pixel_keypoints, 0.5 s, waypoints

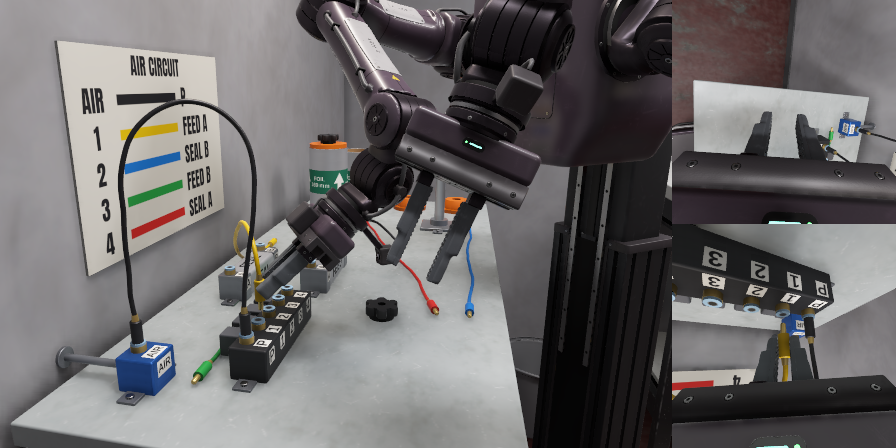R -91 80 686, -73 68 -3, 28 25 -93, 12. L 71 32 459, -41 91 7, -90 -42 10, 27. Base. Camera 356, -1 -97 -26

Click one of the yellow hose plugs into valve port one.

R493503499426593491429601508 L639365497 B500500500
